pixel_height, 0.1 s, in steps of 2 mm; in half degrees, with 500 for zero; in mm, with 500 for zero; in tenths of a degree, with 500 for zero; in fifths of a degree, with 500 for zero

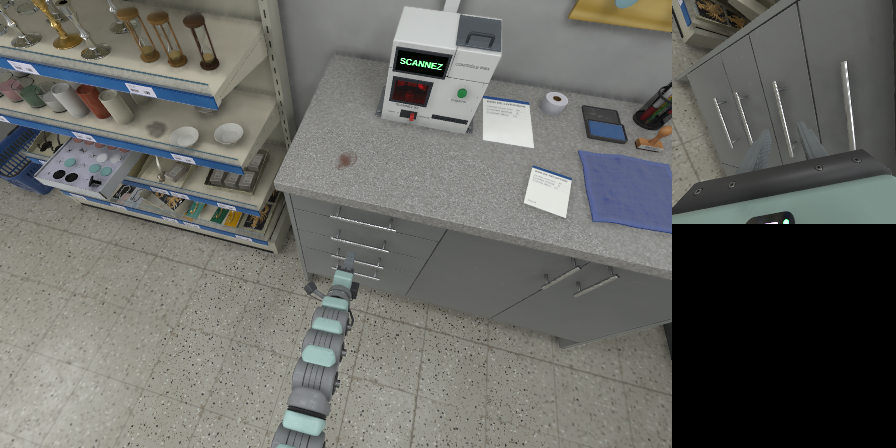R 43 893 381, 23 50 84, 13 -87 48, 45. Base. Head 60 60. Camera 1603, 0 87 50, 100 0 0

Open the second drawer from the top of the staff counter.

R351258350500500501489 B500500500
